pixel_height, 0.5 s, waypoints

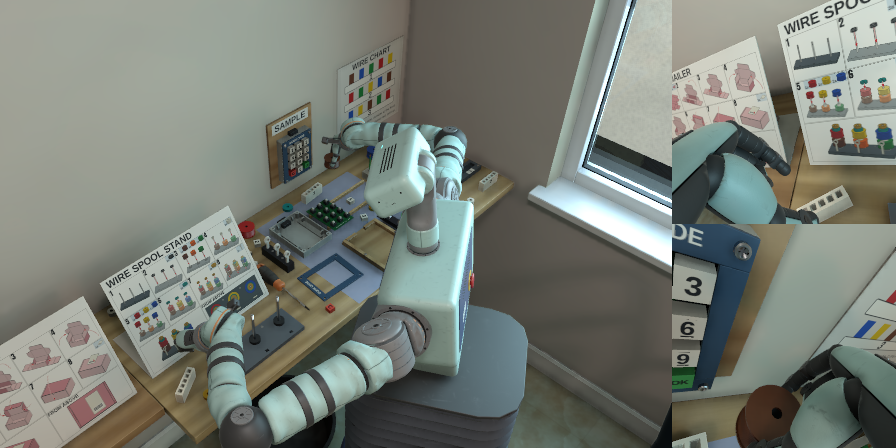R -9 1315 1772, -31 95 0, -1 -1 100, 30, tips 13 9 104, 13 66 105, 5 37 54. L -317 1265 978, 2 95 31, 100 0 -9, 24, tips 12 -14 105, 13 -65 106, 5 -36 62. Base. Camera 1441, 0 67 74, 100 0 0

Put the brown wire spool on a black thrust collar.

R317178133498461500485t501512499i501489498m500500499 L195348177500500500499t500500500m500500500 B500500500
